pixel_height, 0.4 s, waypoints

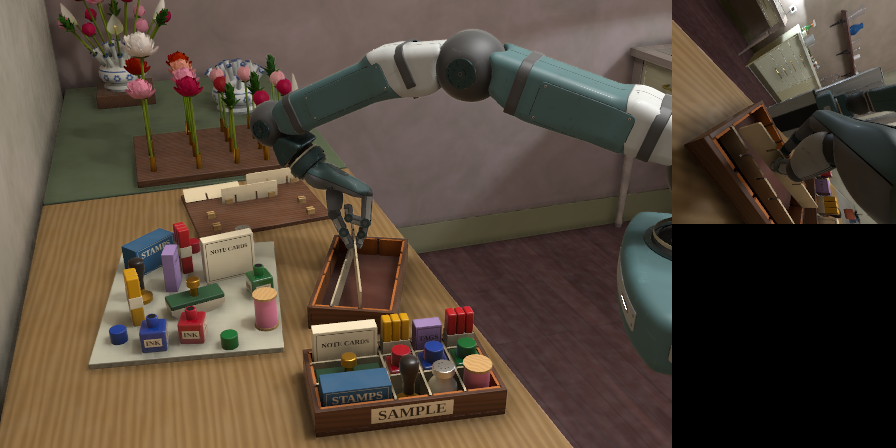R 17 565 1098, 8 92 -37, 99 -11 -7, 0, tips 16 40 124, 16 53 125, 7 45 63. Base. Camera 637, -1 44 90, 100 2 0

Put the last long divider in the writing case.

R363239073502503500500t499509497i502491496m500500500 B500500500
